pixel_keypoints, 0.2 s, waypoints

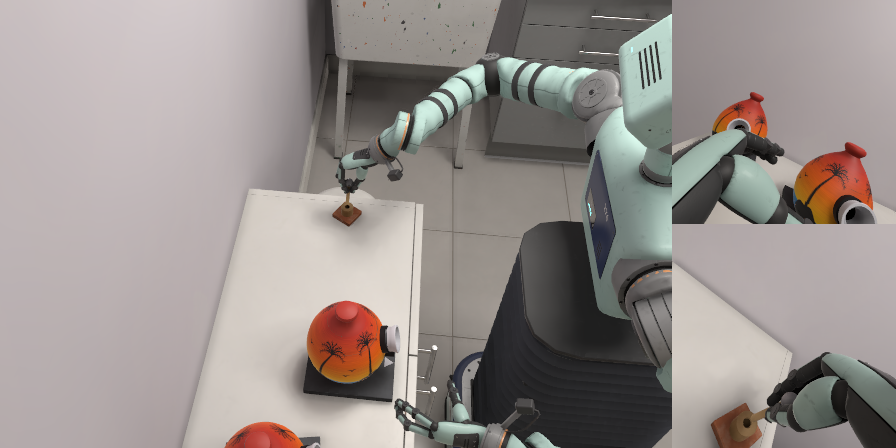R 32 -80 1464, -9 68 72, -96 -26 13, 0, tips 14 35 105, 20 46 105, 5 47 106. L 151 288 1100, -41 -52 75, 91 -24 33, 81, tips 13 10 103, 18 -89 104, 3 -89 105. Base. Camera 1188, 0 -62 -78

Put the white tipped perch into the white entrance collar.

R519382499t499507498i500498499m500496498 L628838500 B500500500
